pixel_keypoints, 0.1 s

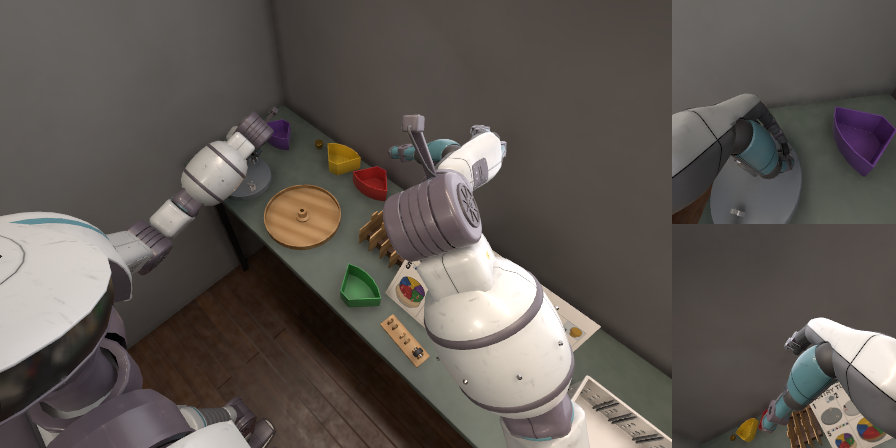R 169 -131 624, -20 -36 91, 97 -22 13, 119, tips 21 -14 152, 30 130 154, 6 130 154. L -297 -257 1338, 15 32 93, 89 36 -27, 9, tips 22 -39 153, 24 -80 154, 9 -56 79. Base. Camera 1024, -1 -57 -82

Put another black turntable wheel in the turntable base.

R640402500t500500500i500500500m500500500 L403362500418391501413389499t504483495i502516495m500499499 B500500500
